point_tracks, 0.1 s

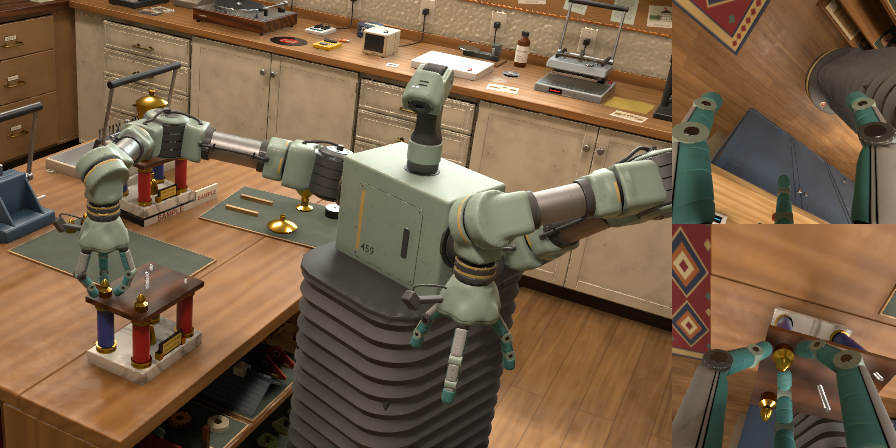R -443 120 1693, -9 91 41, 68 -25 69, 33, tips 0 -24 147, 21 12 147, -21 13 147. L 182 210 1315, -9 91 42, -68 -36 64, 142, tips 0 82 147, 71 -41 147, -71 -41 147. Base. Camera 1019, 9 -91 -41
0: (103.1, 229.0, 1.643)
1: (92.4, 289.6, 1.674)
2: (116.0, 281.4, 1.711)
3: (0.000, -0.024, 0.147)
4: (0.021, 0.012, 0.147)
5: (-0.021, 0.013, 0.147)
10: (469.5, 293.7, 1.265)
11: (416.9, 339.7, 1.366)
12: (500.8, 389.9, 1.263)
13: (0.000, 0.082, 0.147)
14: (0.071, -0.041, 0.147)
15: (-0.071, -0.041, 0.147)
base: (0.000, 0.000, 0.000)

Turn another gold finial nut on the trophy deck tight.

0: (103.3, 229.0, 1.643)
1: (100.1, 292.0, 1.668)
2: (108.4, 279.1, 1.716)
3: (0.000, -0.024, 0.146)
10: (469.5, 293.6, 1.265)
11: (416.9, 339.6, 1.367)
12: (500.8, 389.8, 1.263)
